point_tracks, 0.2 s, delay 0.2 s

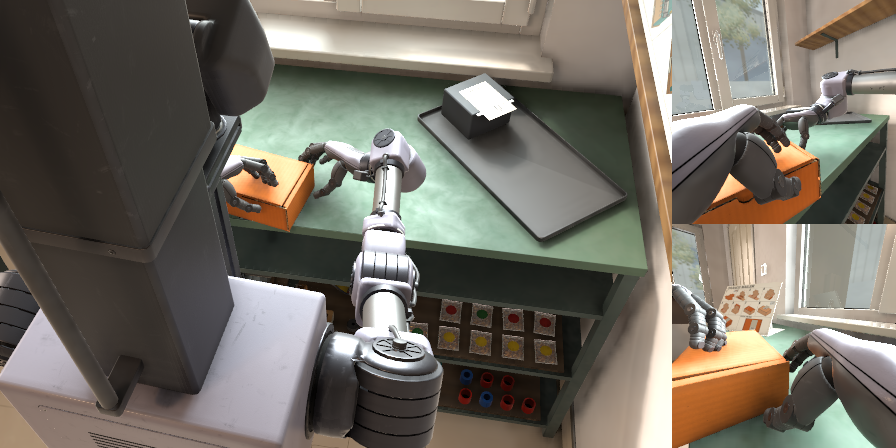R -53 -98 1445, -68 51 53, -41 -86 30, 62, tips 15 8 124, 24 85 125, 5 85 125, -14 86 122, -36 86 110. L -144 -59 1349, 71 47 52, -48 87 -13, 44, tips 15 -17 124, 23 -76 125, 5 -76 125, -13 -76 122, -34 -77 109. Base. Camera 1866, -2 -65 -76
0: (349.4, 144.9, 1.381)
1: (317.9, 193.3, 1.432)
2: (302.7, 160.8, 1.457)
3: (0.015, 0.008, 0.124)
4: (0.024, 0.085, 0.125)
5: (0.005, 0.085, 0.125)
6: (-0.014, 0.086, 0.122)
7: (-0.036, 0.086, 0.110)
10: (213.1, 162.0, 1.287)
11: (254.1, 207.3, 1.345)
12: (270.1, 179.2, 1.353)
13: (0.015, -0.017, 0.124)
14: (0.023, -0.076, 0.125)
15: (0.005, -0.076, 0.125)
16: (-0.013, -0.076, 0.122)
17: (-0.034, -0.077, 0.109)
base: (0.000, 0.000, 0.000)

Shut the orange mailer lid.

0: (349.1, 145.5, 1.381)
1: (317.6, 193.8, 1.433)
2: (302.4, 161.4, 1.457)
5: (0.005, 0.085, 0.126)
6: (-0.015, 0.086, 0.122)
10: (213.8, 166.0, 1.294)
11: (253.7, 212.1, 1.350)
12: (270.0, 184.4, 1.360)
16: (-0.013, -0.074, 0.121)
